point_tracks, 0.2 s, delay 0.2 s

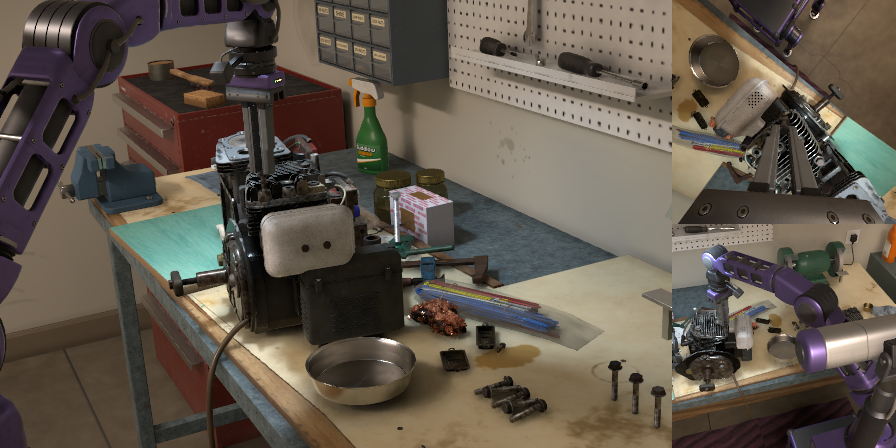R -109 -87 1494, 6 95 32, -83 -13 54, 12. Camera 663, -7 -94 -32
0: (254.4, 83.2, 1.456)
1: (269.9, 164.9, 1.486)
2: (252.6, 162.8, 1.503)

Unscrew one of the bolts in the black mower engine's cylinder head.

0: (254.6, 82.5, 1.456)
1: (267.6, 162.2, 1.497)
2: (254.7, 164.2, 1.491)
